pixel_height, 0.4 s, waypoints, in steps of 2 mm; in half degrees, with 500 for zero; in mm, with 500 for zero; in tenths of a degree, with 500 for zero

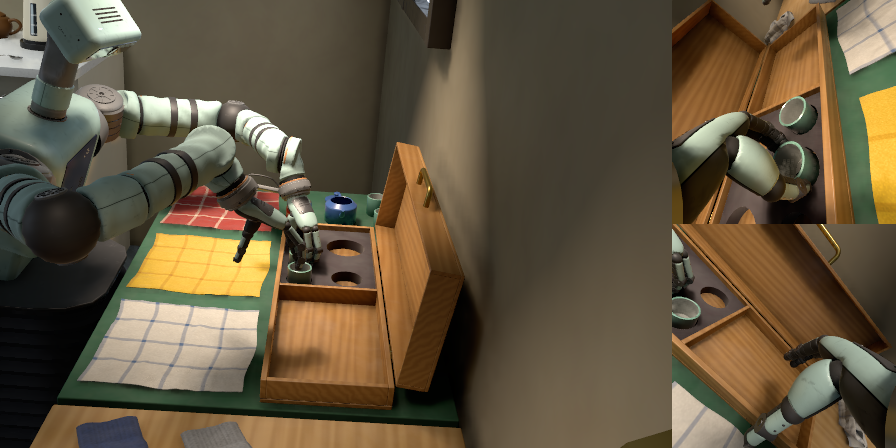R -70 549 1103, 0 100 0, 100 0 1, 81, tips 13 -10 103, 18 89 104, 3 90 105. L -20 650 1337, 0 100 0, -60 0 80, 39, tips 13 -12 105, 17 -64 105, 4 -63 106. Base. Camera 1483, 3 40 92, 100 -8 0

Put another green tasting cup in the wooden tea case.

R267258467 L300254416500500500504t500503500i500497500m500498500 B500500500
